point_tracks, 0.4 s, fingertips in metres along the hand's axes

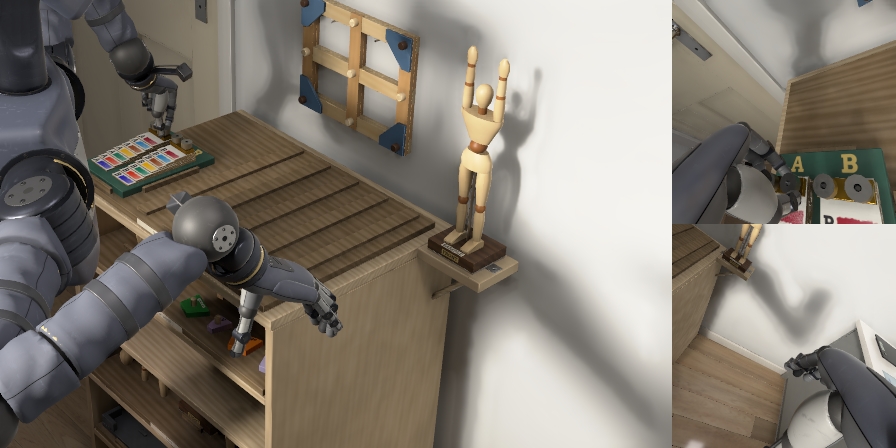R -71 136 1394, -3 85 53, 84 -26 48, 96, tips 15 -12 123, 21 106 124, 4 106 125, -13 107 122, -28 104 102. L -345 -196 2253, -4 85 53, -28 50 -82, 7, tips 15 -30 124, 16 -61 125, 6 -43 71, -10 -40 63, -21 -39 56. Base. Camera 1109, 4 -85 -53
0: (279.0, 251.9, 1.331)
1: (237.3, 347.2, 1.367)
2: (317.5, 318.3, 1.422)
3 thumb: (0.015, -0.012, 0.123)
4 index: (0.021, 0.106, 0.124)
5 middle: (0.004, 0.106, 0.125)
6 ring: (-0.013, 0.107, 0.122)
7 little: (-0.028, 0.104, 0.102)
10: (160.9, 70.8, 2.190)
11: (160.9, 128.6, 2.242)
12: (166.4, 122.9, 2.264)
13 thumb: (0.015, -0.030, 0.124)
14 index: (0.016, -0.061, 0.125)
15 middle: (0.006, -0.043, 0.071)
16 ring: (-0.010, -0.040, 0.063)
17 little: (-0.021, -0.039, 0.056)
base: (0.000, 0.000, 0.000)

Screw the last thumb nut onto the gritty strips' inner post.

0: (278.6, 251.4, 1.332)
1: (236.9, 346.8, 1.367)
2: (317.1, 317.9, 1.423)
10: (161.4, 70.3, 2.190)
11: (159.1, 126.0, 2.249)
12: (168.7, 124.6, 2.257)
13 thumb: (0.017, -0.051, 0.118)
14 index: (0.018, -0.043, 0.119)
15 middle: (0.006, -0.043, 0.066)
16 ring: (-0.010, -0.040, 0.058)
17 little: (-0.021, -0.040, 0.053)
